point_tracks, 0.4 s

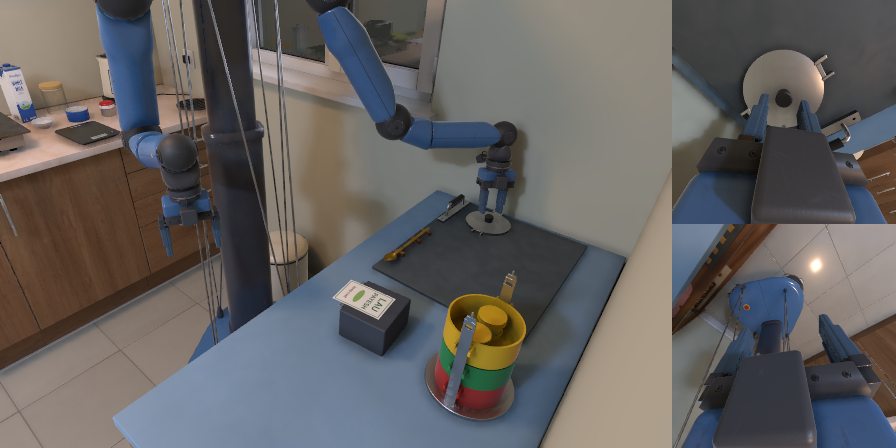R -321 47 992, -3 85 53, -93 18 -32, 94. L 466 -46 1325, -2 91 41, -100 1 -7, 42. Base. Camera 716, 3 -85 -53
0: (184.6, 197.0, 0.928)
1: (218.6, 238.9, 1.011)
2: (166.3, 248.6, 0.974)
10: (496.2, 169.3, 1.276)
11: (479.6, 207.7, 1.322)
12: (499.5, 207.5, 1.327)
base: (0.000, 0.000, 0.000)

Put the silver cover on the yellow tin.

0: (184.8, 196.9, 0.928)
1: (218.7, 238.9, 1.011)
2: (166.4, 248.5, 0.974)
10: (495.2, 175.8, 1.284)
11: (478.8, 213.8, 1.330)
12: (498.6, 213.5, 1.335)
